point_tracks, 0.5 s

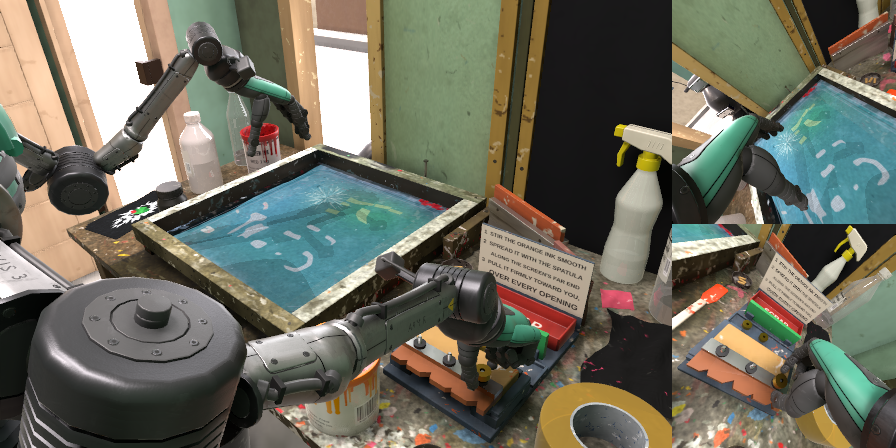R 190 189 677, 5 86 51, 73 -38 57, 18, tips 15 24 124, 16 70 125, 6 44 74, -10 41 65, -22 39 59. L -107 -155 988, 7 86 51, -81 34 -48, 96, tips 15 12 123, 21 -106 124, 4 -106 125, -13 -107 122, -28 -104 102. Base. Camera 597, -7 -86 -51
0: (491.8, 295.9, 0.616)
1: (473.9, 377.7, 0.666)
2: (490.6, 361.8, 0.688)
3: (0.015, 0.024, 0.124)
4: (0.016, 0.070, 0.125)
5: (0.006, 0.044, 0.074)
6: (-0.010, 0.041, 0.065)
7: (-0.022, 0.039, 0.059)
10: (269.8, 76.8, 0.927)
11: (250.7, 149.3, 0.960)
12: (303.9, 132.5, 1.016)
13: (0.015, 0.012, 0.123)
14: (0.021, -0.106, 0.124)
15: (0.004, -0.106, 0.125)
16: (-0.013, -0.107, 0.122)
17: (-0.028, -0.104, 0.102)
base: (0.000, 0.000, 0.000)

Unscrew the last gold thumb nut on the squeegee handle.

0: (492.3, 298.1, 0.615)
1: (467.8, 370.1, 0.680)
2: (498.0, 372.0, 0.674)
3: (0.015, 0.023, 0.125)
4: (0.015, 0.070, 0.125)
6: (-0.010, 0.041, 0.066)
10: (269.8, 76.7, 0.927)
11: (250.8, 149.2, 0.960)
12: (304.0, 132.5, 1.016)
